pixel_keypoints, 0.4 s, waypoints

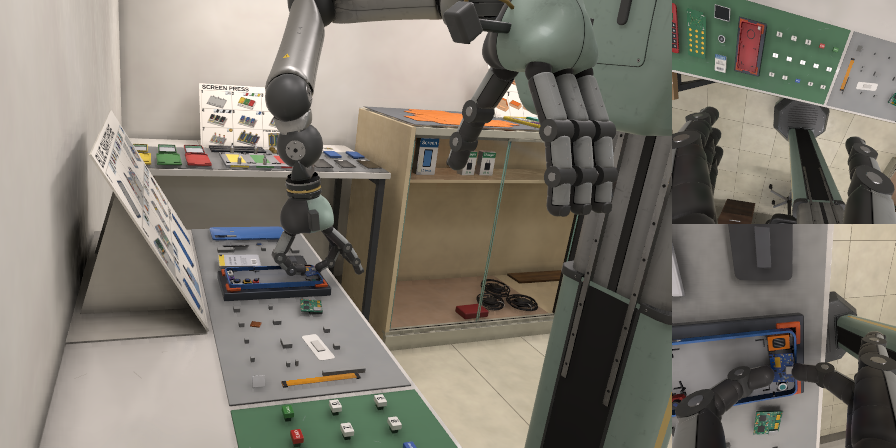R -44 87 1014, 7 93 36, 94 -17 28, 16, tips 0 -18 129, 23 86 142, 0 15 131, -23 83 142. L 154 -46 491, -9 95 30, -44 -31 84, 126, tips 0 76 145, 23 -74 147, 0 -74 147, -23 -74 147. Base. Camera 1282, 9 -95 -30

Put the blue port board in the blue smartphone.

R469479500469573502480570498t500501500i500502499m500498499r500501500 L701205500622395500742453500 B500500500
